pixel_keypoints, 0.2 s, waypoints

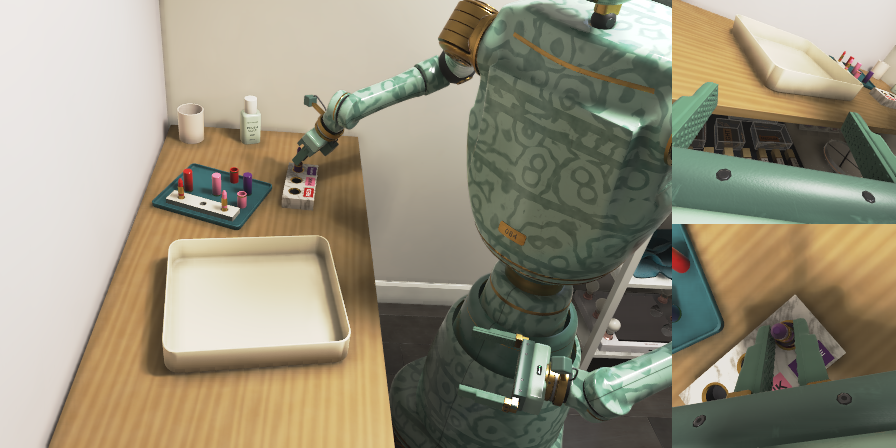R -90 -170 1626, -54 46 70, 52 -47 71, 18. L 232 233 1079, -94 -21 26, 33 -68 65, 110. Camera 904, 9 -80 -59

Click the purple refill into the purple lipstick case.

R489360500459405498469394502 L706731500
